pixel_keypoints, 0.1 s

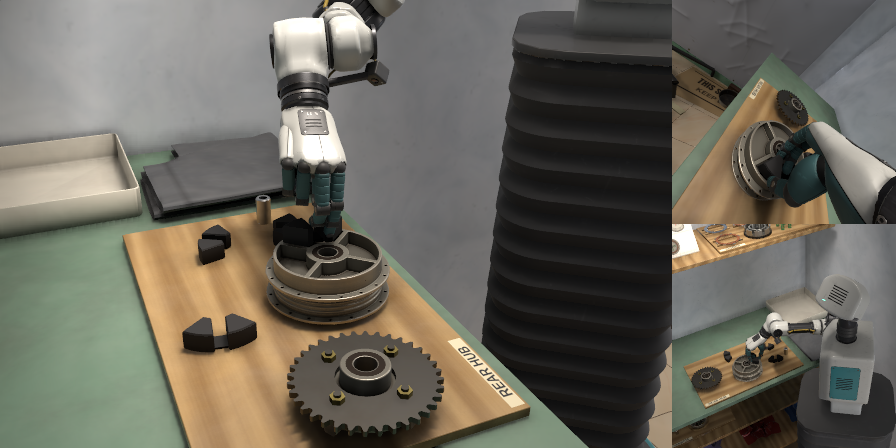R -18 -5 866, -6 93 36, 24 37 -90, 18, tips 19 24 124, 21 65 127, 6 48 120, -10 43 56, -22 42 51. Base. Camera 471, 0 -90 -44

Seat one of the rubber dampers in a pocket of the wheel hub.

R489356501482490494486500509t505527491i499474490m500501500r500499500l501500500 B500500500
